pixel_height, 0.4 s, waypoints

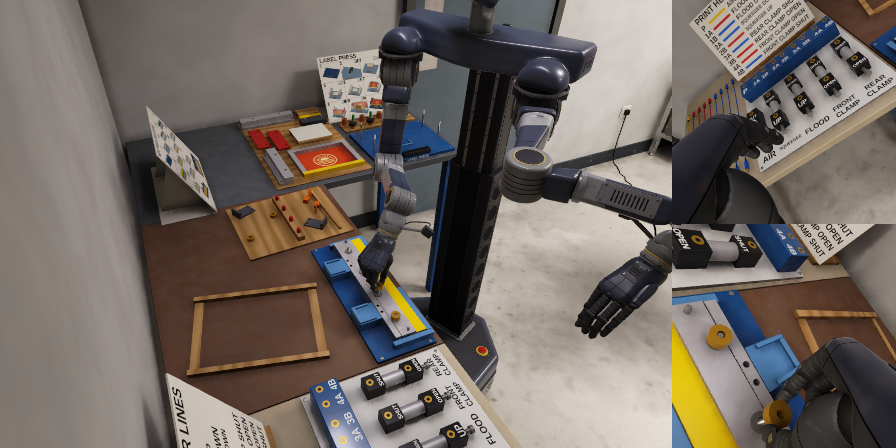R 106 937 970, 0 100 0, -60 0 -80, 10, tips 15 29 124, 15 62 125, 7 45 63, -10 43 56, -22 42 51. L 530 740 677, 0 100 0, 91 0 41, 96, tips 15 12 123, 21 -106 124, 4 -106 125, -13 -107 122, -28 -104 102. Base. Camera 1014, -1 60 80, 100 1 0

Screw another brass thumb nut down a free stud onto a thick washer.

R377284075500500500490t501512497i502489497m500500500r500500500l500500500 L603314273 B500500500
